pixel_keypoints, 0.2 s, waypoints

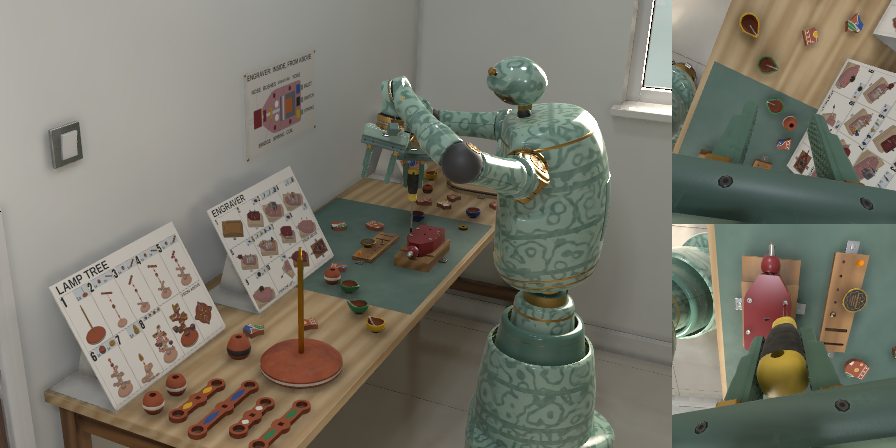R 224 -118 2530, -2 95 32, -99 -7 15, 31. L 100 -121 2179, -24 94 23, -95 -28 12, 48. Base. Camera 1079, 1 -93 -38

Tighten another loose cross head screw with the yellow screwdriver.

R576378500579437503573438497 L551357500
